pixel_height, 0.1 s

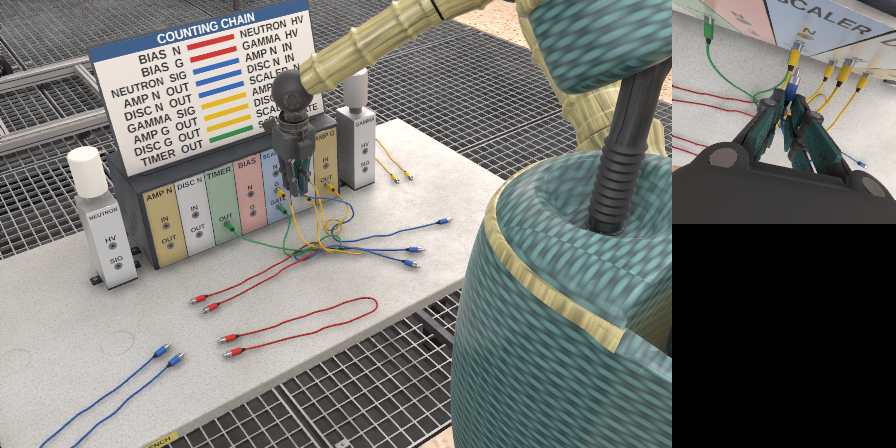R -112 807 1266, -4 100 5, 82 0 57, 12. Camera 961, -2 59 81, 100 3 0

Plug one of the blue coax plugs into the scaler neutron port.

R293182153500500500494
